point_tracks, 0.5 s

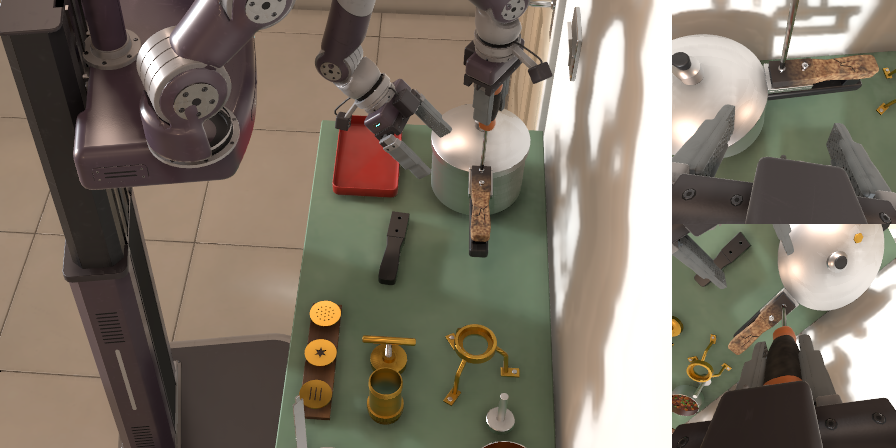R 243 -184 1779, 2 65 76, 60 -62 51, 30. L 161 -126 1887, 70 64 31, -39 71 -59, 94. Base. Camera 1534, -2 -65 -76
0: (494.8, 49.4, 1.688)
1: (479.8, 116.3, 1.766)
2: (496.6, 98.5, 1.792)
10: (381.7, 100.1, 1.850)
11: (418.8, 171.5, 1.854)
12: (441.8, 126.0, 1.921)
base: (0.000, 0.000, 0.000)

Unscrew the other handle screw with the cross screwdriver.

0: (495.6, 45.5, 1.683)
1: (479.7, 109.8, 1.766)
2: (497.9, 97.9, 1.782)
10: (382.0, 100.2, 1.850)
11: (419.1, 171.6, 1.854)
12: (442.1, 126.2, 1.921)
